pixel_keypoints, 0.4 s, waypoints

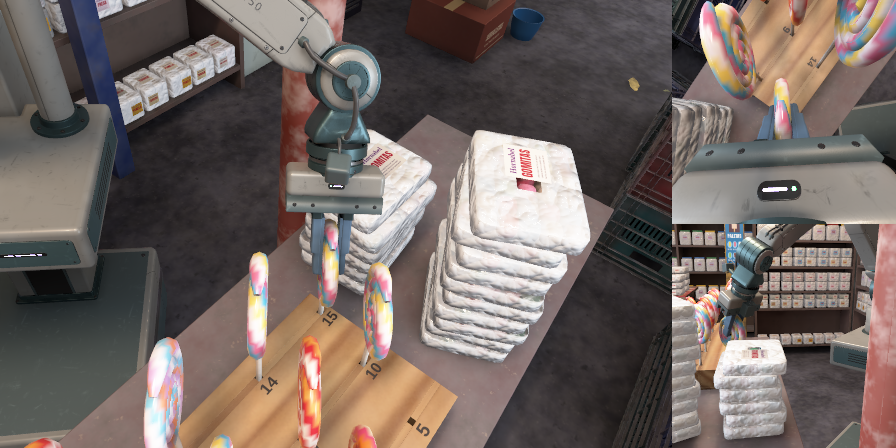R -9 48 665, -7 93 36, -99 -3 -12, 17. Camera 696, 10 -66 -74

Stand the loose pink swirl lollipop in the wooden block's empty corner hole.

R498429504499567506484566509
